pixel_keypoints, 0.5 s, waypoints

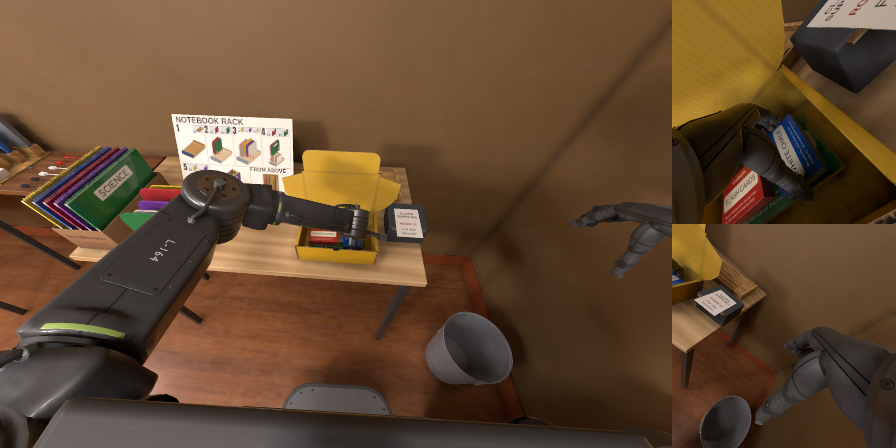R 445 36 381, -3 63 77, 7 -77 63, 81, tips 13 -10 103, 18 89 104, 3 90 105, -11 90 102, -24 88 86. L 54 39 726, -7 64 77, -11 76 -64, 81, tips 13 12 103, 17 -85 105, 3 -84 105, -10 -84 102, -24 -89 84. Base. Head 3 50. Camera 608, 0 -64 -76

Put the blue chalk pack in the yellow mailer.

R757474708672533731677474655 L522466453516527458517489461t500506496i500490496m500488497r500489497l500492495 B500500500
